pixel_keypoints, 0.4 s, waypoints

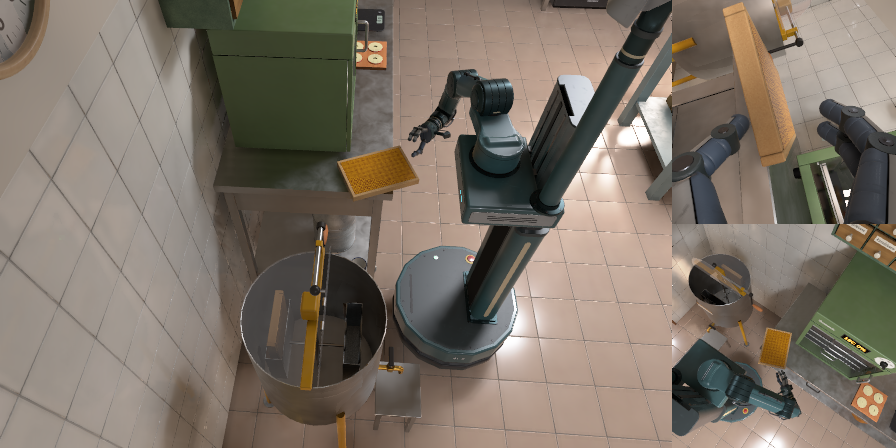R 275 -275 1701, -59 63 -50, -17 -71 -69, 52, tips 0 -34 122, 10 33 123, -10 32 123. Camera 2132, -1 -57 -82

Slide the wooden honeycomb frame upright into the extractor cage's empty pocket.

R583361511571405515572381506t500500500i500500500m500500500
